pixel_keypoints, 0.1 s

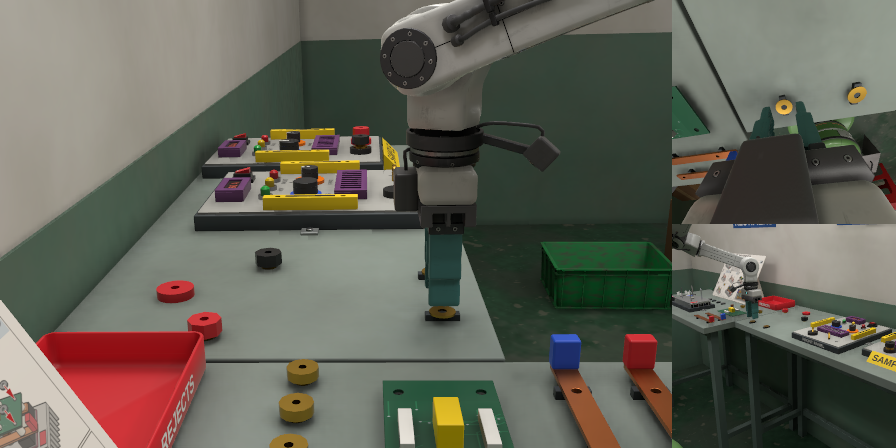R 103 58 711, 3 95 30, 4 -30 95, 34. Base. Camera 310, -3 -95 -30

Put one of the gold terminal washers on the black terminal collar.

R605429506607624506601592506 B500500500
